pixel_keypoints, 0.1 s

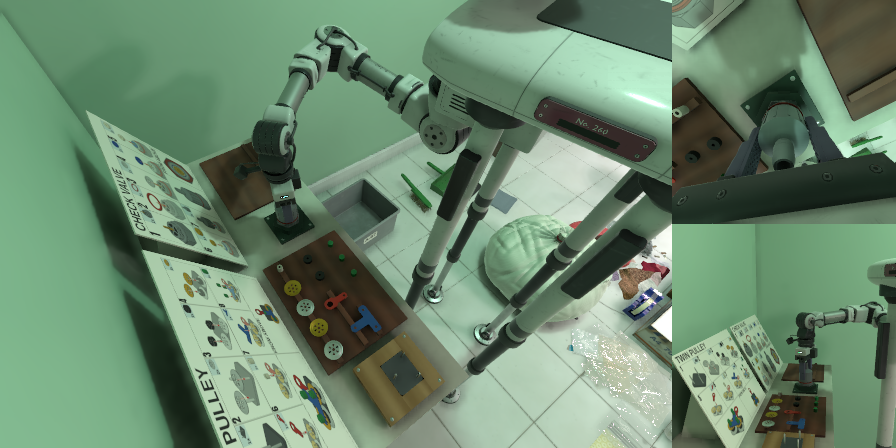R -126 -40 878, 2 60 80, -26 -77 58, 55. Base. Camera 744, -1 -60 -80

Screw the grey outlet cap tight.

R443425501445491504453461498
